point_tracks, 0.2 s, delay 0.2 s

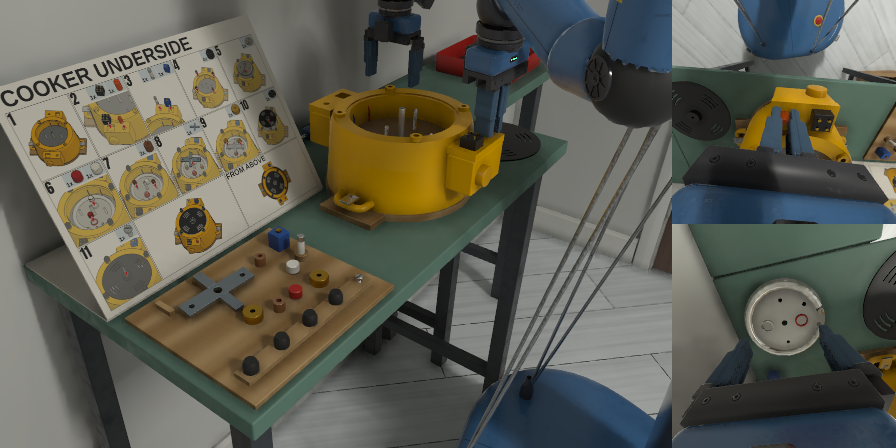R 114 -305 1299, 0 84 54, 78 33 -53, 94. L 229 -149 959, 0 83 55, -70 40 -60, 12. Base. Camera 520, 0 -84 -54
0: (393.8, 13.4, 1.234)
1: (368.4, 67.7, 1.329)
2: (414.8, 79.5, 1.269)
10: (498.2, 45.0, 0.892)
11: (481.4, 127.3, 0.949)
12: (493.3, 120.7, 0.968)
base: (0.000, 0.000, 0.000)

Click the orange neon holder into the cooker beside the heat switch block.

0: (393.8, 13.5, 1.234)
1: (368.4, 67.8, 1.329)
2: (414.7, 79.6, 1.269)
10: (498.2, 43.6, 0.892)
11: (479.3, 127.0, 0.945)
12: (495.0, 118.4, 0.970)
